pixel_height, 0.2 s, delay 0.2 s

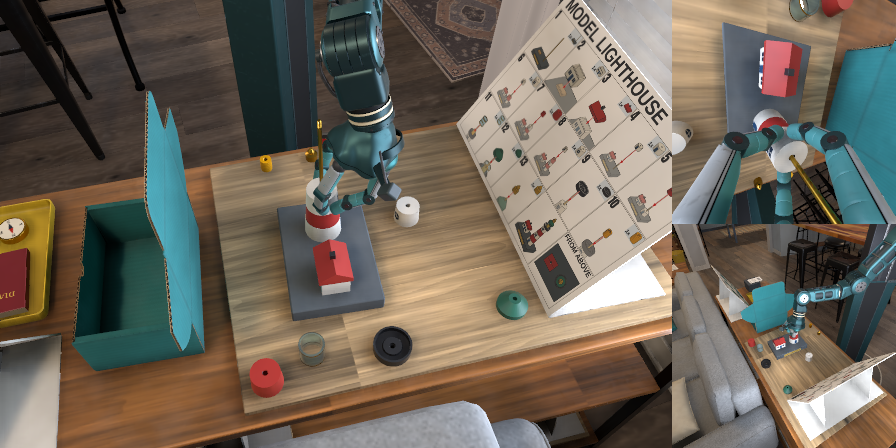R -12 663 537, -40 91 -12, -90 -36 24, 33, tips 0 -9 153, 11 7 153, -45 26 153. Base. Camera 792, 0 80 60, 100 1 0

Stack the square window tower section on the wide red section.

R331201130500495500485t500502499i497498498m506496500 B500500500
